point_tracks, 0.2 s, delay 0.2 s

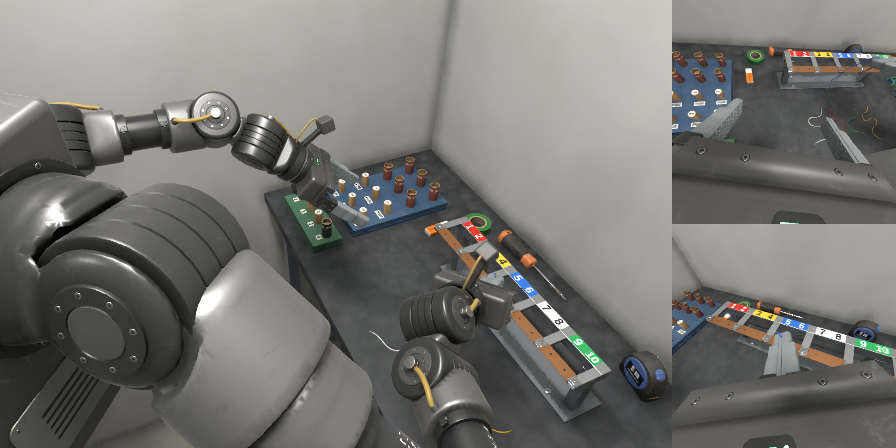R 254 95 819, 60 -13 79, 79 27 -55, 0. L 36 -47 935, 77 41 49, 11 67 -73, 110. Camera 813, 0 -74 -67
0: (463.7, 301.0, 0.725)
1: (487.9, 280.2, 0.825)
2: (499.9, 284.4, 0.814)
10: (301.8, 166.9, 0.876)
11: (360.0, 221.1, 0.887)
12: (349.9, 175.7, 0.983)

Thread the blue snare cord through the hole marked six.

0: (484.4, 292.3, 0.731)
1: (504.3, 276.9, 0.833)
2: (516.7, 280.0, 0.822)
10: (302.0, 166.9, 0.876)
11: (360.1, 221.1, 0.888)
12: (350.0, 175.7, 0.983)
